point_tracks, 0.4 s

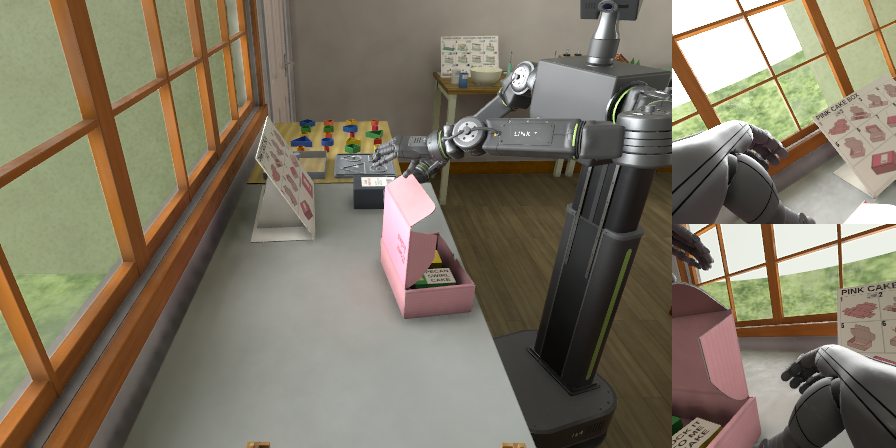R 190 -61 1308, -10 89 -44, -96 -20 -19, 66, tips 13 0 104, 17 79 105, 3 79 105, -10 79 103, -23 80 90. L 129 -133 1069, -38 55 75, 88 46 11, 61, tips 12 -2 105, 18 -76 105, 4 -76 105, -10 -78 102, -24 -78 91. Base. Camera 706, -2 -88 -48
0: (404.1, 165.5, 1.361)
1: (417.0, 204.6, 1.317)
2: (388.2, 198.2, 1.300)
3: (0.013, 0.000, 0.104)
4: (0.017, 0.079, 0.105)
5: (0.003, 0.079, 0.105)
6: (-0.010, 0.079, 0.103)
7: (-0.023, 0.080, 0.090)
10: (417.8, 128.4, 0.980)
11: (406.6, 173.3, 1.074)
12: (375.8, 156.7, 1.065)
13: (0.012, -0.002, 0.105)
14: (0.018, -0.076, 0.105)
15: (0.004, -0.076, 0.105)
16: (-0.010, -0.078, 0.102)
17: (-0.024, -0.078, 0.091)
base: (0.000, 0.000, 0.000)

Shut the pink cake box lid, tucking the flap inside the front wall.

0: (403.5, 165.5, 1.361)
1: (416.4, 204.6, 1.316)
2: (387.7, 198.3, 1.300)
4: (0.017, 0.078, 0.106)
10: (417.2, 129.2, 0.981)
11: (406.1, 174.0, 1.075)
12: (375.3, 157.4, 1.066)
